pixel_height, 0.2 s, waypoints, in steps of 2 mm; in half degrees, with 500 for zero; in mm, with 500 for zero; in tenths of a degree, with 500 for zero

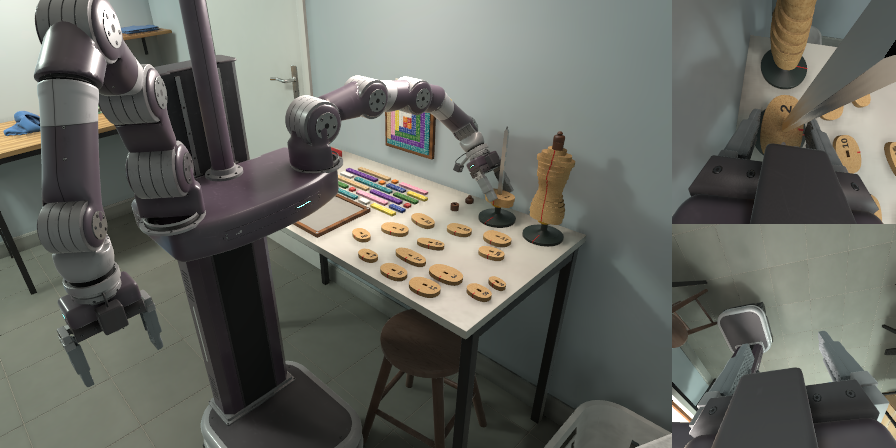R -352 508 537, 0 100 0, -75 0 -66, 94. L 452 665 1318, 40 74 -54, -81 0 -59, 65. Base. Camera 1514, -3 49 87, 100 6 0

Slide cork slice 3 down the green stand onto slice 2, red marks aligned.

R121355503500500500500 L497187431 B500500500
